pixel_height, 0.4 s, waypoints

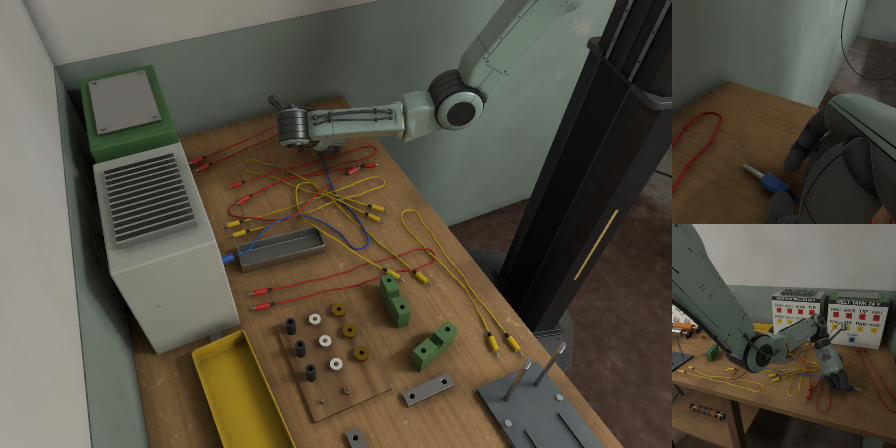R -59 813 1019, -26 86 44, 85 0 52, 13, tips 22 34 129, 23 79 130, 8 52 90, -13 49 82. Base. Camera 827, 0 74 67, 100 1 0

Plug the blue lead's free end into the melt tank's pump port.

R313141020501507500499t500501500i499501500m499500500r500500498 B500500500
